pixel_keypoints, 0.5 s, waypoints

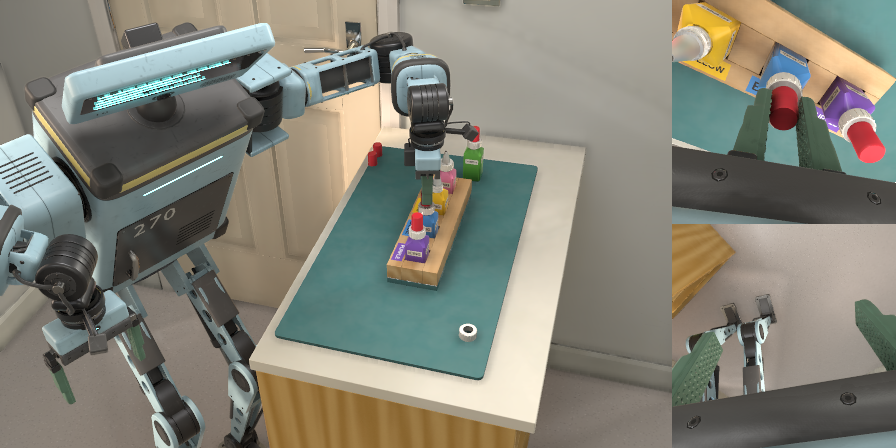R -352 226 1199, 7 80 60, -73 45 -51, 110. L 184 -60 1597, 6 80 60, -7 60 -79, 22. Base. Camera 1074, -6 -80 -60

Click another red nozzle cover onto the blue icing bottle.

L590390507589472508589458505
